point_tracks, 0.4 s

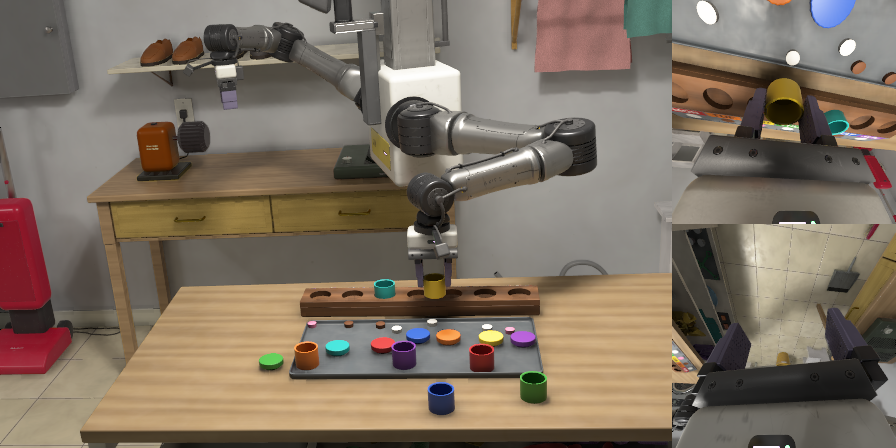R -296 -339 2363, 8 94 33, -18 -31 93, 94. L 194 107 1689, 8 94 32, -99 4 13, 42. Base. Camera 763, -8 -94 -33
0: (222.7, 56.7, 2.323)
1: (229.4, 104.0, 2.309)
2: (226.8, 96.8, 2.416)
10: (430.6, 219.7, 1.650)
11: (417.4, 277.5, 1.693)
12: (449.1, 276.6, 1.684)
base: (0.000, 0.000, 0.000)

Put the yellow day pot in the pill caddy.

0: (222.7, 56.8, 2.323)
1: (229.4, 104.1, 2.310)
2: (226.8, 96.8, 2.416)
10: (446.8, 216.3, 1.695)
11: (435.1, 272.6, 1.738)
12: (463.2, 271.7, 1.731)
